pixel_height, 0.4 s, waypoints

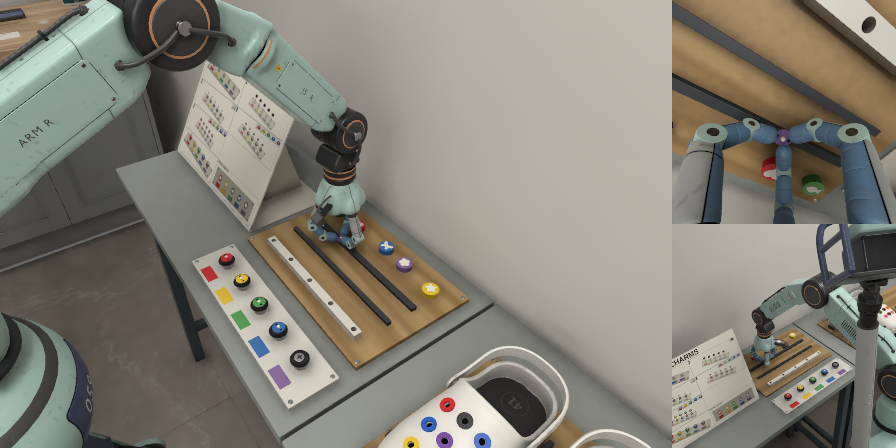R 0 633 738, 0 100 0, -57 0 82, 16, tips 0 -17 132, 13 7 132, -13 7 132. Base. Camera 640, -1 63 78, 100 2 0

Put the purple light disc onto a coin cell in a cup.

R340234018500500500485t500502499i495498497m504498498 B500500500
